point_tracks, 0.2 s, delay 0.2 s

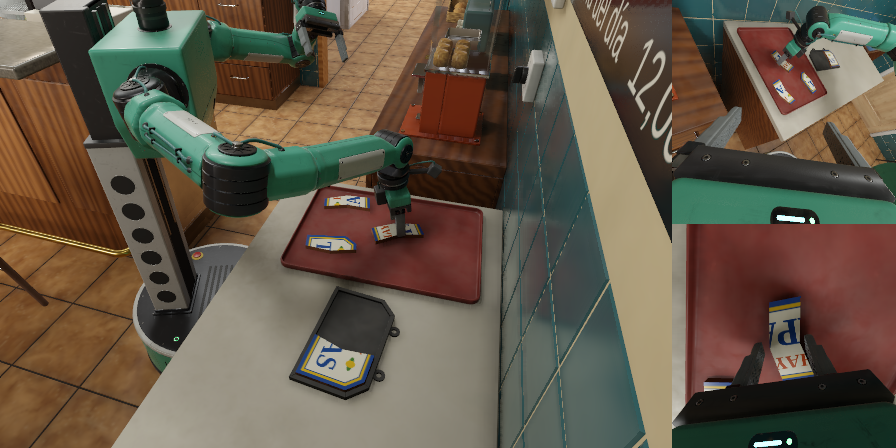R 149 -3 1043, 16 75 65, 14 63 -76, 54. L -25 -458 1161, 26 95 -17, -78 11 -61, 110. Camera 702, -1 -77 -64
0: (393.0, 181.8, 0.965)
1: (392.9, 212.5, 1.071)
2: (400.4, 231.9, 1.015)
10: (314.5, 13.7, 1.181)
11: (305.9, 49.3, 1.121)
12: (344.5, 55.7, 1.201)

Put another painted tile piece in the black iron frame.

0: (392.9, 185.2, 0.971)
1: (393.0, 215.4, 1.077)
2: (400.7, 234.7, 1.021)
10: (314.3, 13.7, 1.181)
11: (305.7, 49.2, 1.121)
12: (344.3, 55.6, 1.200)
